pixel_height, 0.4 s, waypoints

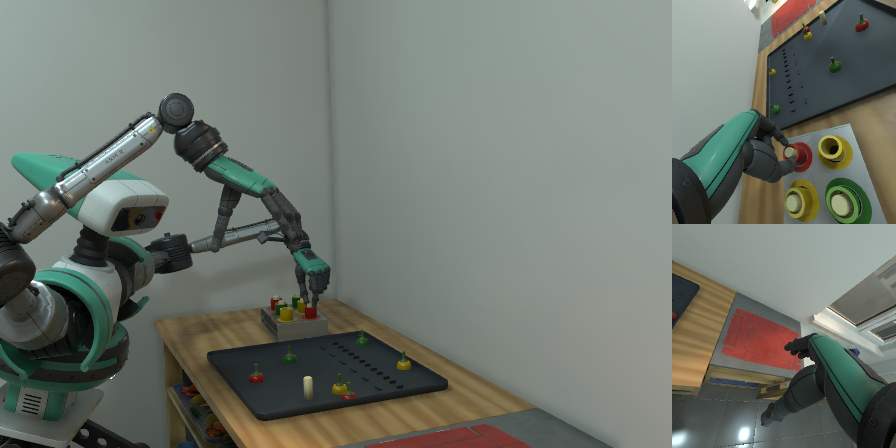R -128 187 1193, 0 100 0, 100 0 3, 96, tips 15 -12 123, 21 106 124, 4 106 125, -13 107 122, -28 104 102. L -83 487 2096, 1 100 0, -60 0 80, 11, tips 15 -29 125, 16 -66 126, 6 -44 69, -9 -41 61, -21 -40 55. Base. Camera 579, 0 13 99, 100 3 0

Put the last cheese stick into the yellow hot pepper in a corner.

R254242392500500500500 L309298097500500500502t500502500i500499500m500501503r499500503l500501504 B500500500
